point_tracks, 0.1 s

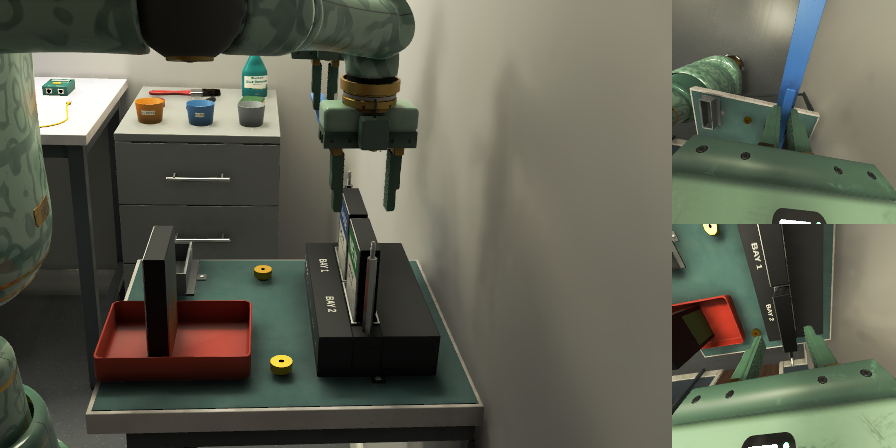R 34 -29 924, -4 92 38, 99 -2 16, 55. L -21 -201 1233, -6 92 40, 99 1 11, 11. Base. Camera 1356, 5 -92 -39
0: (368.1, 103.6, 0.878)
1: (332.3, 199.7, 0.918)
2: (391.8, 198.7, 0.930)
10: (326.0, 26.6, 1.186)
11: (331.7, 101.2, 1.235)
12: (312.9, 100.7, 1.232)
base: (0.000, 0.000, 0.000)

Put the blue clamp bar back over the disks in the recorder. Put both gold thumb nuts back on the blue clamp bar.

0: (354.8, 98.3, 0.858)
1: (320.4, 199.6, 0.888)
2: (375.5, 192.9, 0.920)
10: (331.6, 32.2, 1.140)
11: (334.0, 109.3, 1.189)
12: (321.3, 108.9, 1.187)
